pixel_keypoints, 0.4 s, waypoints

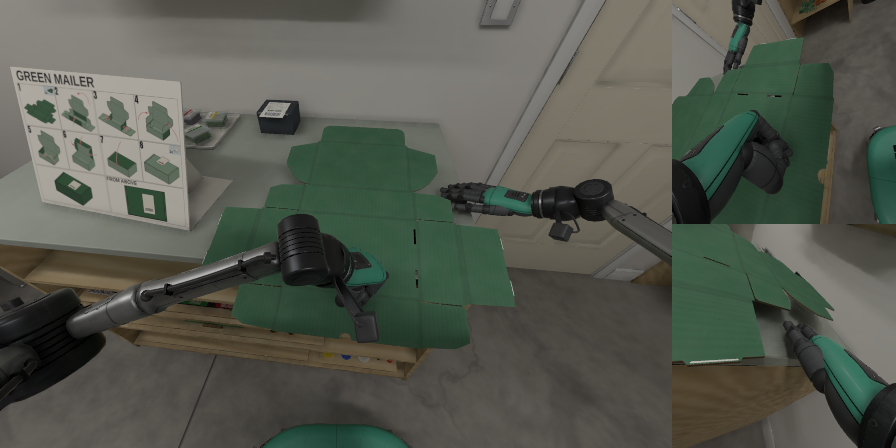R 342 -2 637, -23 51 83, -73 -66 21, 29, tips 56 104 75, 26 143 97, 4 154 102, -17 145 97, -40 123 85. L 41 141 457, -8 71 70, -83 34 -44, 0, tips 21 -44 80, 18 -47 124, 6 -44 74, -10 -41 66, -22 -39 60. Base. Head 0 39. Camera 1290, 0 -68 -73

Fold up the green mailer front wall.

R652443532628498526610476528t500500500i500500500m500500500r499500500l500500500 L532558514516621512525613511t500500501i499498501m500500500r500500500l501500500
